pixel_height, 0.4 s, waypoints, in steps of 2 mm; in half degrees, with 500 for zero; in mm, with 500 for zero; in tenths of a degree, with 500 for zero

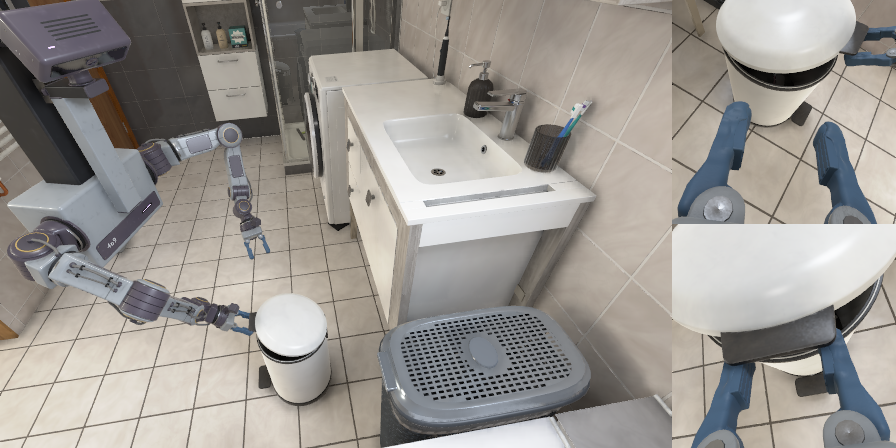R -337 971 640, 74 66 11, 15 0 -99, 45. L -322 862 870, 36 64 -68, -89 1 -46, 46. Base. Camera 1387, -3 65 76, 100 4 0

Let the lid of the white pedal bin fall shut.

R248335173500499498500 L257249264500501501500 B500500500
